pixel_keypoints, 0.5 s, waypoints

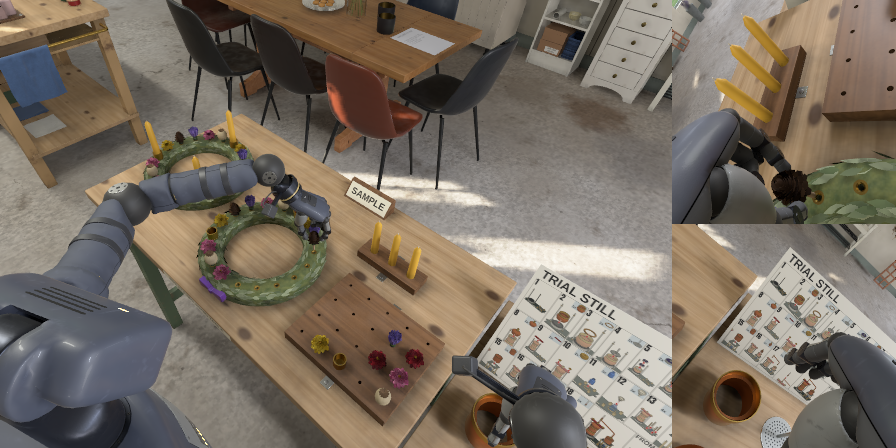R 272 285 641, -4 68 73, 65 -54 53, 96, tips 15 -12 123, 21 106 124, 4 106 125, -13 107 122, -28 104 102. L -56 32 1056, -4 68 73, -100 -8 2, 16, tips 15 -25 124, 15 -67 125, 7 -45 63, -10 -42 56, -22 -42 51. Base. Camera 869, 4 -68 -73

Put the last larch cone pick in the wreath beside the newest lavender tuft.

R704725500 L477482525473529523481530523t501492498i501508498m500501500r500501501l500500500 B500500500
